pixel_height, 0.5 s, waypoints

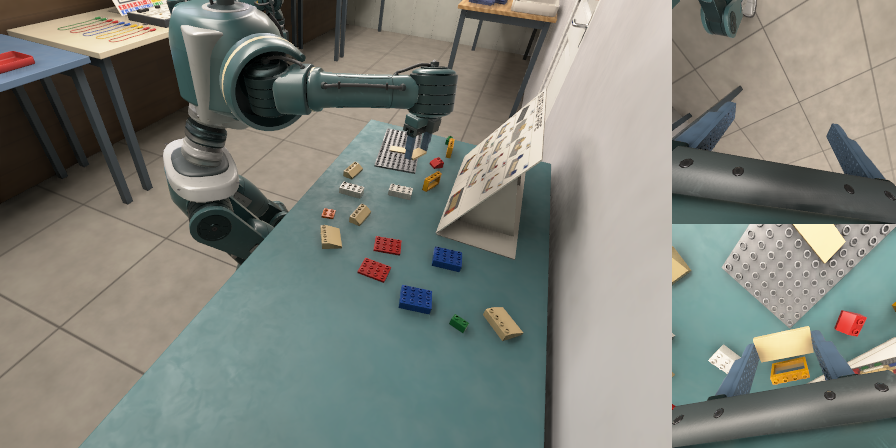R 266 551 967, 0 100 0, 75 0 67, 63. L -192 478 1415, 0 100 0, -43 0 90, 110. Base. Camera 632, 4 66 75, 100 -5 0

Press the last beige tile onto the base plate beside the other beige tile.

R407137069500566500492 L276064153 B500500500
